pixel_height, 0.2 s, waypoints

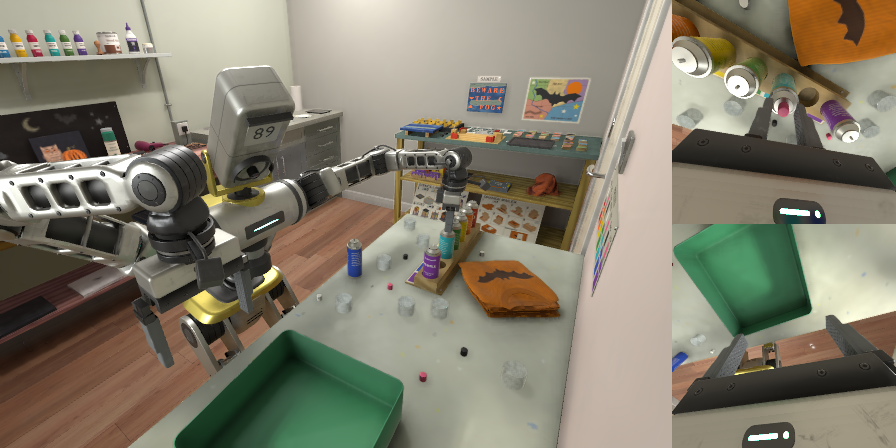R -183 321 344, 0 100 0, -64 0 -77, 110. L 327 488 930, 0 100 0, -36 0 -93, 31. Base. Camera 632, -2 45 89, 100 4 0

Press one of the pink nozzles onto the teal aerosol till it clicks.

R207326312500500500500 L448224146500500500501 B500500500
